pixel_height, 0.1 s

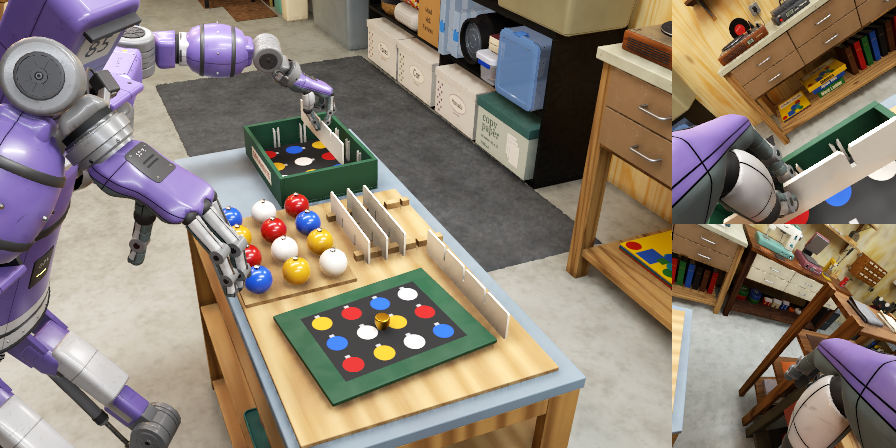R -161 418 596, 0 100 0, 96 0 -29, 96, tips 15 -12 123, 21 106 124, 4 106 125, -13 107 122. L -53 707 1580, 6 100 0, -92 6 -40, 0, tips 15 -39 124, 24 -53 126, 6 -54 125, -10 -43 56. Base. Camera 825, -1 53 85, 100 2 0

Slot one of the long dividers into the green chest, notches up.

R186262408 L320128106500500500500t502489496i498507497m500504497r500500500 B500500500
